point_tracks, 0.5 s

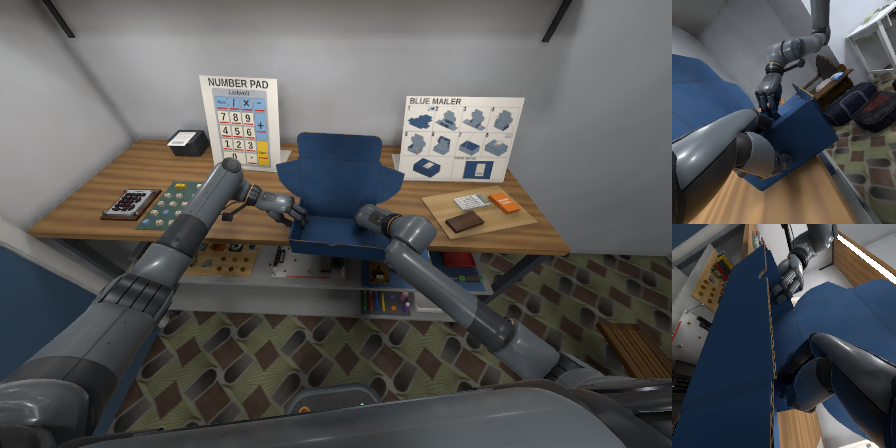R 93 2 702, 6 12 99, -82 -56 12, 0, tips 10 40 121, 24 51 124, 6 53 126, -14 43 56. L -133 4 710, 37 62 69, -92 18 34, 14, tips 17 -47 122, 26 -79 125, 6 -76 124, -14 -42 54. Base. Head -6 49. Camera 1435, 0 -65 -76
0: (368.0, 218.0, 0.584)
1: (367.3, 225.3, 0.701)
2: (362.0, 221.7, 0.704)
3: (0.010, 0.040, 0.121)
4: (0.024, 0.051, 0.124)
5: (0.006, 0.053, 0.126)
6: (-0.014, 0.043, 0.056)
10: (271.4, 197.9, 0.627)
11: (288.3, 225.2, 0.716)
12: (297.6, 223.3, 0.705)
13: (0.017, -0.047, 0.122)
14: (0.026, -0.079, 0.125)
15: (0.006, -0.076, 0.124)
16: (-0.014, -0.042, 0.054)
base: (0.000, 0.000, 0.000)
head: (-0.100, 0.862)

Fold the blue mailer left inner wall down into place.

0: (367.4, 220.0, 0.596)
1: (366.8, 227.8, 0.713)
2: (361.5, 224.3, 0.716)
3: (0.019, 0.064, 0.110)
4: (0.023, 0.035, 0.117)
5: (0.006, 0.035, 0.116)
10: (274.3, 203.5, 0.648)
11: (291.2, 229.7, 0.734)
12: (296.8, 228.7, 0.727)
13: (0.018, -0.047, 0.122)
14: (0.026, -0.073, 0.125)
15: (0.006, -0.073, 0.124)
16: (-0.014, -0.043, 0.057)
head: (-0.102, 0.862)
